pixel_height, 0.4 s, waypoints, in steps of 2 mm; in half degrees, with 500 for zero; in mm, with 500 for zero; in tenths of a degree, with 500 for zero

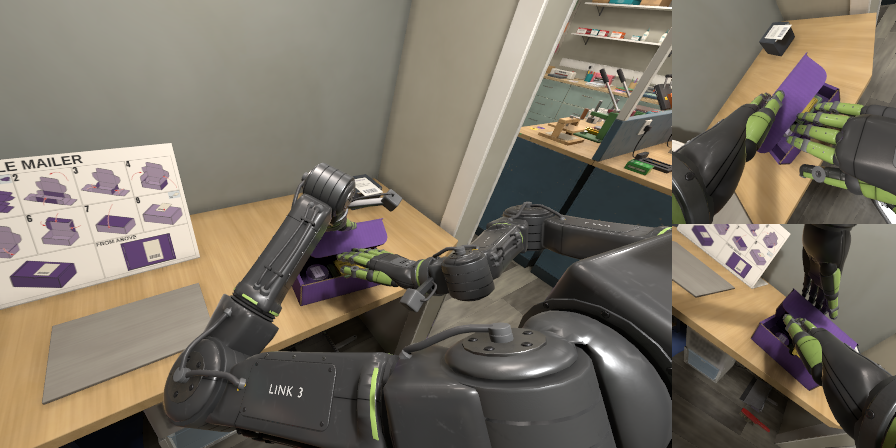R 114 485 439, -23 97 12, -62 -23 75, 27, tips 56 104 74, 27 143 97, 5 149 107, -18 145 98, -40 123 85. L 40 435 495, 8 99 -12, 2 -13 -99, 30, tips 55 -104 74, 25 -145 94, 4 -153 102, -18 -145 98, -39 -123 85. Base. Camera 1454, 6 58 82, 100 -10 0

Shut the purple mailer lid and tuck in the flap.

R367295485500500500502t500500500i500499501m499506492r500499500l500500501 L335260506498500500497t500501501i503505506m500500499r500500499l500500500 B500500500
